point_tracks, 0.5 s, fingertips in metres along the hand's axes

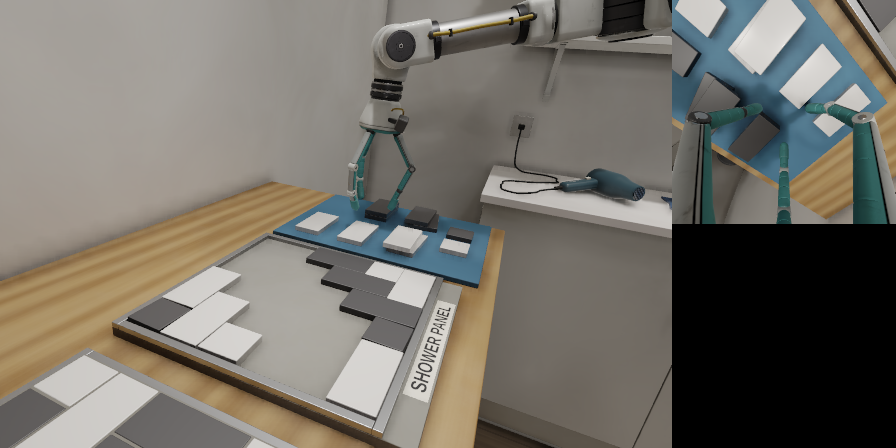R 69 -48 830, -12 93 36, -97 -18 14, 75, tips 0 -45 200, 38 22 199, -38 22 200. Base. Camera 303, 8 -93 -36
0: (377.3, 142.0, 0.787)
1: (391.3, 203.9, 0.823)
2: (345.8, 196.1, 0.837)
3 thumb: (0.000, -0.045, 0.200)
4 index: (0.038, 0.022, 0.199)
5 middle: (-0.038, 0.022, 0.200)
base: (0.000, 0.000, 0.000)

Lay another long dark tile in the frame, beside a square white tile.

0: (385.7, 138.7, 0.853)
1: (399.7, 196.9, 0.879)
2: (358.8, 188.7, 0.913)
